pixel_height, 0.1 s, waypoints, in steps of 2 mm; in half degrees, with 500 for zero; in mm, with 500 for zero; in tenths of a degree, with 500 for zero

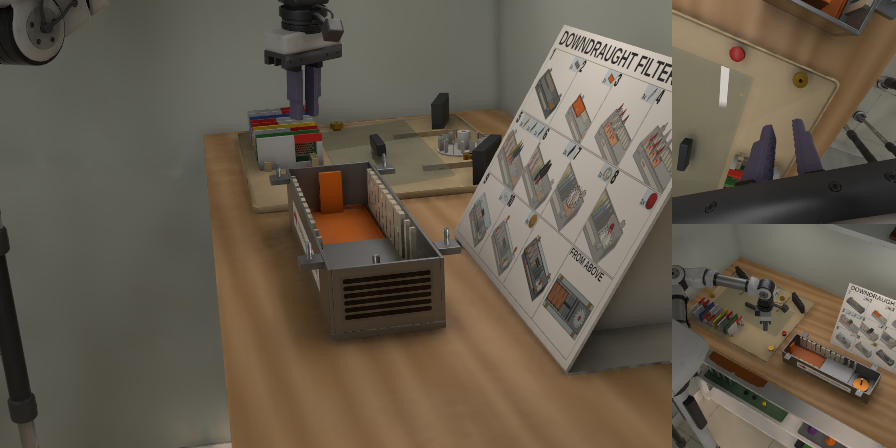R -65 293 1485, -6 100 7, -72 1 -69, 20. Base. Camera 1232, -2 30 95, 100 6 0

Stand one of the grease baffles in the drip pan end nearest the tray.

R292100469497448495500 B500500500
